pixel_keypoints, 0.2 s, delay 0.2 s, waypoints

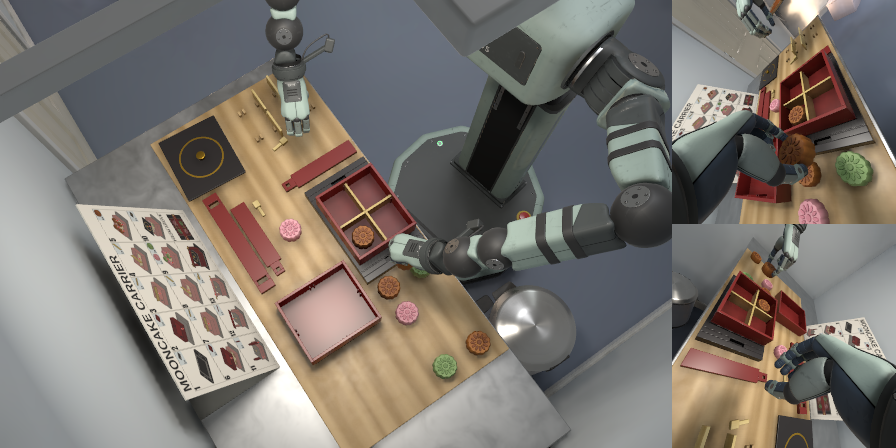R -69 -212 1321, 3 32 95, 10 94 -33, 18, tips 13 24 104, 18 55 105, 4 55 105, -10 56 102. L 140 65 1267, 2 34 94, 89 41 -17, 25, tips 12 -13 105, 13 -64 106, 5 -37 56, -9 -35 49. Base. Camera 1351, -3 -33 -94

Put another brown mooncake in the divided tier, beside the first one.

R461302500465336500467357501t500500500i501500500m500500500r500500500 L559449519565489517547478516t500498500i500502500m500500503r500501502 B500500500
